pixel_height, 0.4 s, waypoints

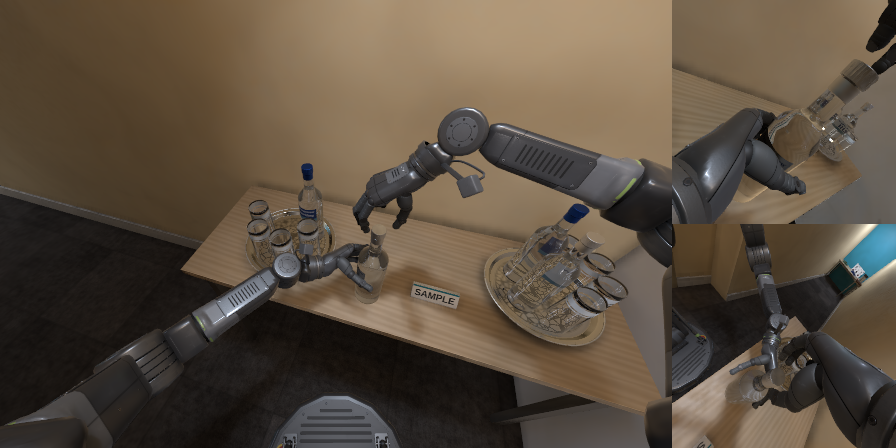R 95 388 352, 0 100 0, -100 0 -4, 47, tips 15 16 124, 23 79 125, 7 78 125, -10 40 66, -22 40 59. L 97 559 348, 89 27 -36, -37 0 -93, 90, tips 16 6 124, 21 -99 126, 4 -99 125, -12 -100 122, -27 -98 106. Base. Head 0 47. Camera 699, 0 74 67, 100 0 0

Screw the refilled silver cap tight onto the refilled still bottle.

R381225310500500500499t500500500i500500500m500500500r500500500l500500499 L373269140500500500499t500501500i500501500m500499500r500500500l500499500 B500500500 E500500
